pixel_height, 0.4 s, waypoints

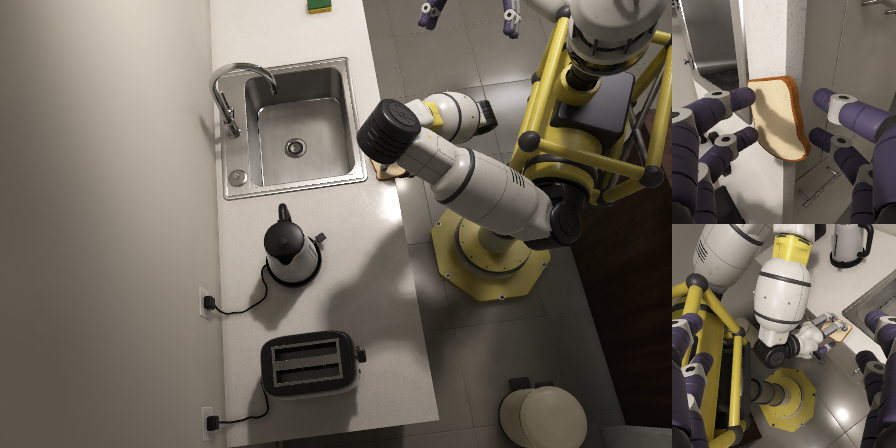R 292 1055 962, -19 60 -78, -86 29 43, 202, tips 29 -117 235, 29 116 235, -29 116 235, -29 -116 235. L 109 1522 797, -76 65 -9, 64 76 8, 73, tips 29 49 235, 29 -49 235, -29 -49 235, -29 49 235. Camera 1527, -6 93 35, 100 6 0

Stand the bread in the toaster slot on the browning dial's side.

R467023471i500500500m500500500r500500500 L393161006500500500474t500485498i500518498m500518498r500482498
